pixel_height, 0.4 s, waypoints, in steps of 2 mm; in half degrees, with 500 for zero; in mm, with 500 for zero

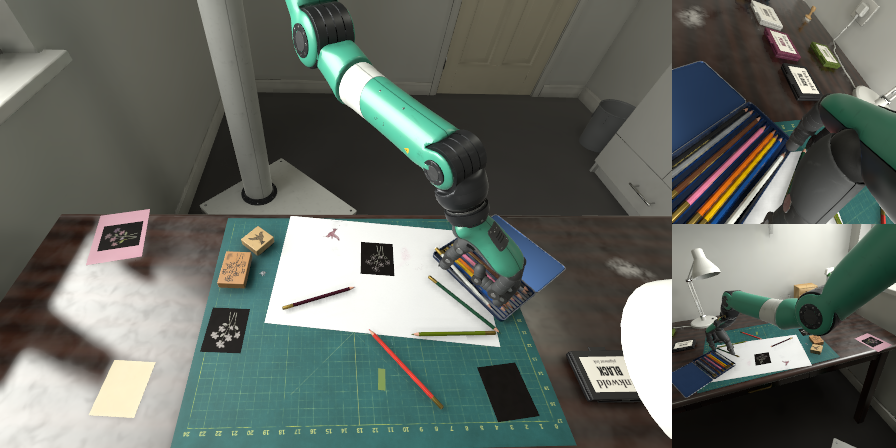R 280 544 325, -4 100 4, 75 5 -66, 65, tips 21 -1 154, 22 114 155, 9 54 92. Camera 1341, 2 76 65, 100 -3 0

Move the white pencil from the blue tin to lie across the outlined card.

R471278399500521499479t500514497i502482486m500500501
